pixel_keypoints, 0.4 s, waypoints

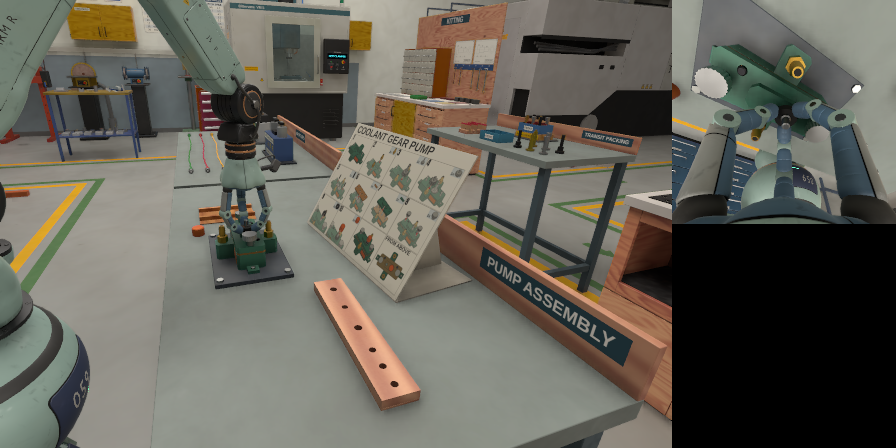R -193 3 834, -3 92 38, 35 37 -86, 19, tips 0 -16 145, 16 10 145, -15 9 145. Base. Camera 409, 2 -92 -38

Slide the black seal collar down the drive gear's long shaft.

R406412495408489499412500490t500495501i503502500m496502500 B500500500
